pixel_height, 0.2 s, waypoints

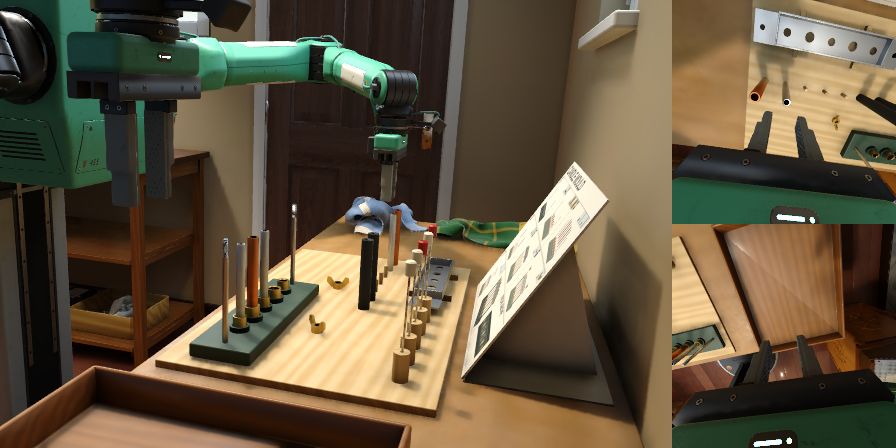R -158 93 511, 0 100 0, -33 0 -94, 34. L 115 214 1229, 0 100 -1, -27 -1 -96, 31. Base. Camera 387, 1 22 97, 100 -4 0

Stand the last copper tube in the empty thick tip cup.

R142186295 L397196161500500499500 B500500500
